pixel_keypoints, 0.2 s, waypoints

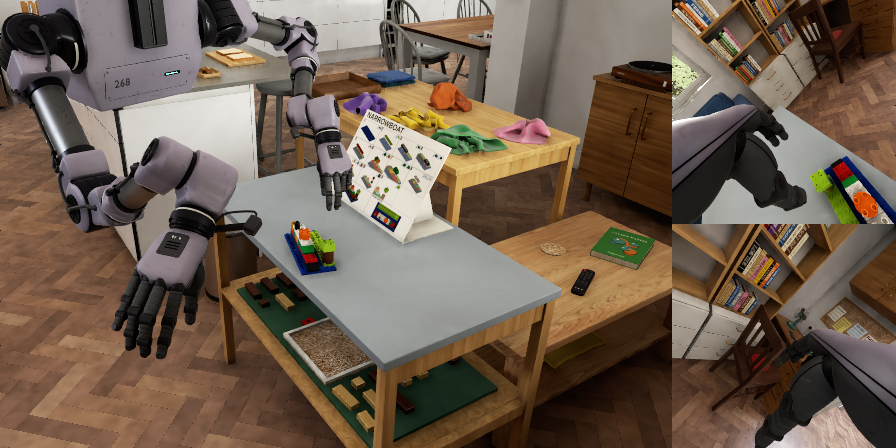R -225 149 853, -17 96 22, -18 19 -96, 96, tips 15 -12 123, 26 105 124, 5 106 125, -16 106 122, -40 102 103. L -19 -66 1573, -1 89 46, -26 -45 86, 70, tips 15 -4 124, 24 -89 125, 5 -89 125, -11 -40 66, -27 -37 59. Base. Camera 869, 1 -89 -46

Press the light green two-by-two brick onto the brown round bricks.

done
